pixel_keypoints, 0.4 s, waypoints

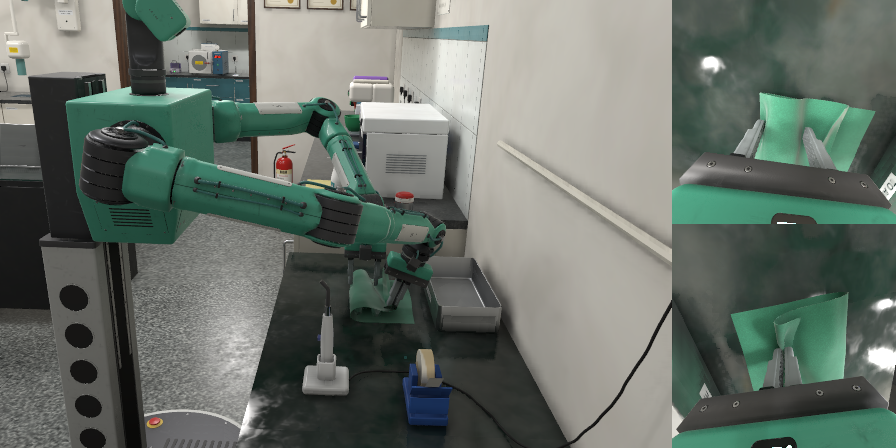R 144 197 1411, -36 88 30, -93 -35 -9, 4. L 75 154 1540, -4 95 32, 100 5 -2, 58. Base. Camera 1421, 3 -95 -32

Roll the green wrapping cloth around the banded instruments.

R574554500561618500550611500 L528521500538583500514581500 B500501500
